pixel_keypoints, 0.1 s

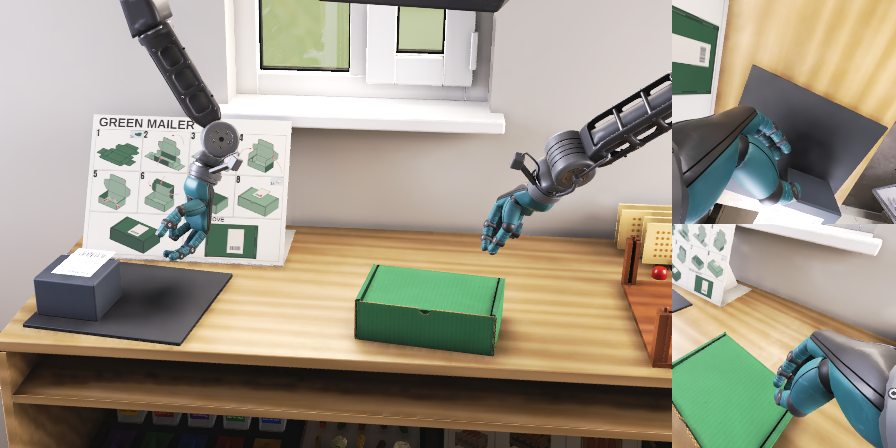R 274 41 1768, -40 90 16, -14 -23 96, 0, tips 16 42 122, 23 57 124, 6 56 123, -10 40 63. L -316 35 1894, -65 60 -47, -20 -73 -65, 41, tips 15 -19 124, 23 -75 126, 6 -75 125, -10 -40 66. Base. Camera 867, 1 -92 -38

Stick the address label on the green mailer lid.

R684441500657536497652530503t499492503i501504501m500505502r500500503 L348486519300516514307550509t500501500i500500500m500500500r500501499 B500500500
